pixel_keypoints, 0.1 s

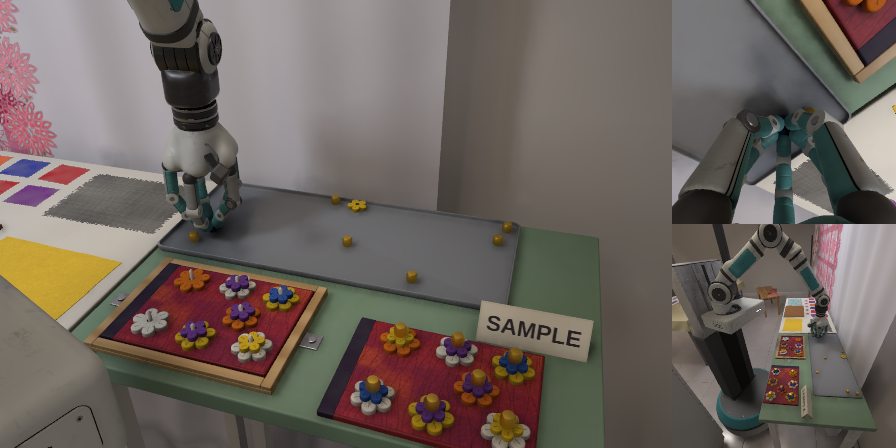R -186 -11 905, 0 84 54, -88 -26 40, 12, tips 0 -13 146, 14 -5 147, 9 12 146, -9 12 146, -14 -5 146. Base. Camera 491, -3 -85 -53

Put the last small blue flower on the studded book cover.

R362367488377482492366476486t500502498i494502497m497496497r504495497l506502497 B500500500
